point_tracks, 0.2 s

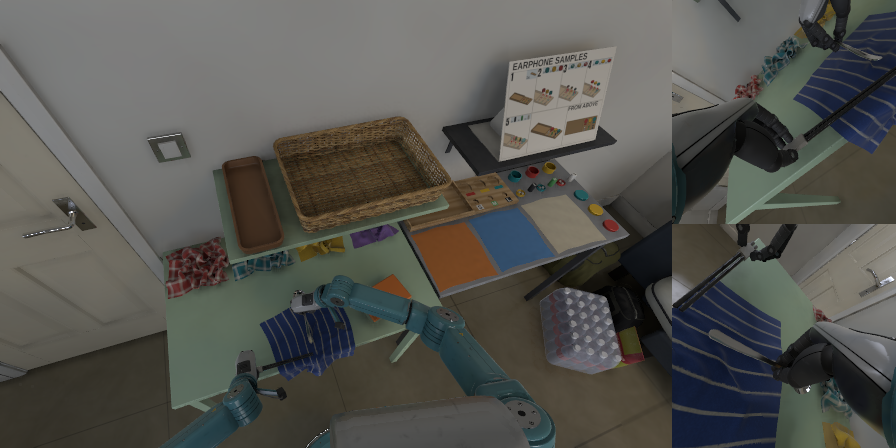R -104 281 1082, -7 43 90, -100 -3 -6, 0, tips 14 43 124, 21 50 125, 4 49 125. L -240 422 958, -7 56 82, 33 79 -51, 12, tips 15 -34 124, 21 -60 125, 4 -61 125. Base. Camera 1095, 6 -58 -81
0: (302.3, 301.4, 0.974)
1: (306.1, 309.7, 1.082)
2: (299.9, 309.6, 1.081)
3: (0.014, 0.043, 0.124)
4: (0.021, 0.050, 0.125)
5: (0.004, 0.049, 0.125)
10: (245.2, 360.5, 0.859)
11: (252.7, 375.5, 0.950)
12: (250.5, 364.1, 0.967)
13: (0.015, -0.034, 0.124)
14: (0.021, -0.060, 0.125)
15: (0.004, -0.061, 0.125)
base: (0.000, 0.000, 0.000)

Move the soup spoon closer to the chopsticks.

0: (302.2, 302.1, 0.973)
1: (306.4, 310.5, 1.081)
2: (300.2, 310.1, 1.080)
3: (0.016, 0.056, 0.119)
4: (0.020, 0.040, 0.122)
5: (0.005, 0.045, 0.123)
10: (245.3, 360.5, 0.859)
11: (252.3, 373.4, 0.953)
12: (251.0, 366.3, 0.963)
13: (0.017, -0.048, 0.119)
14: (0.020, -0.048, 0.120)
15: (0.004, -0.057, 0.123)
